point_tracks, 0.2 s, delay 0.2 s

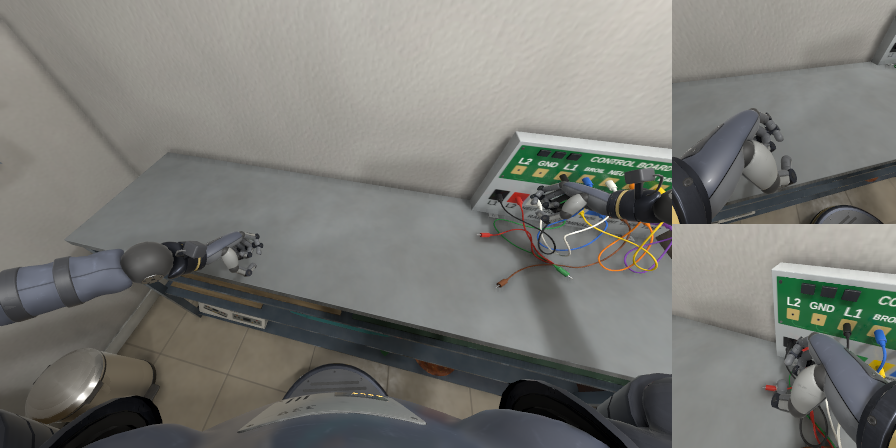R 512 -36 590, -56 42 71, 20 -77 61, 13, tips 17 27 106, 17 67 108, 7 44 74, -10 40 66, -21 39 59. L -195 94 572, 57 57 59, -14 78 -61, 13, tips 17 -27 107, 17 -67 107, 7 -44 74, -10 -40 66, -22 -39 60. Base. Head -2 52. Camera 597, 0 -62 -79
0: (594.8, 184.3, 0.504)
1: (533.3, 213.9, 0.580)
2: (529.2, 204.6, 0.600)
3: (0.017, 0.027, 0.106)
4: (0.017, 0.067, 0.108)
5: (0.007, 0.044, 0.074)
6: (-0.010, 0.040, 0.066)
7: (-0.021, 0.039, 0.059)
10: (216.3, 234.4, 0.501)
11: (255.7, 266.0, 0.562)
12: (260.3, 254.5, 0.582)
13: (0.017, -0.027, 0.107)
14: (0.017, -0.067, 0.107)
15: (0.007, -0.044, 0.074)
16: (-0.010, -0.040, 0.066)
17: (-0.022, -0.039, 0.060)
base: (0.000, 0.000, 0.000)
head: (-0.033, 0.903)

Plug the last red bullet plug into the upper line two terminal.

0: (562.4, 206.2, 0.579)
1: (511.8, 230.0, 0.654)
2: (508.7, 221.3, 0.674)
4: (0.017, 0.067, 0.107)
10: (216.4, 234.4, 0.501)
11: (255.7, 266.0, 0.562)
12: (260.4, 254.4, 0.582)
14: (0.018, -0.067, 0.107)
17: (-0.021, -0.039, 0.059)
